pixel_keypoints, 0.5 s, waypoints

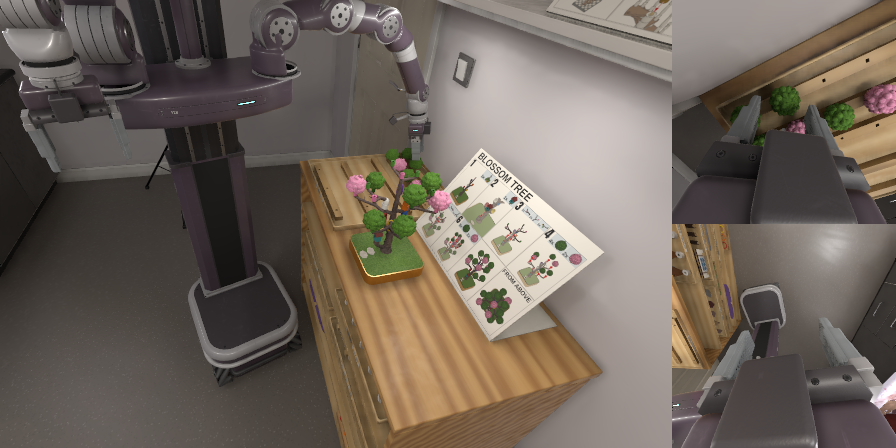R -415 -116 584, -6 76 65, -86 28 -42, 94. L 309 -270 1300, 14 80 58, -35 59 -73, 64. Base. Camera 701, 6 -76 -65

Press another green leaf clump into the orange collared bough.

R225289500 L579364519576417519581401518 B500500500
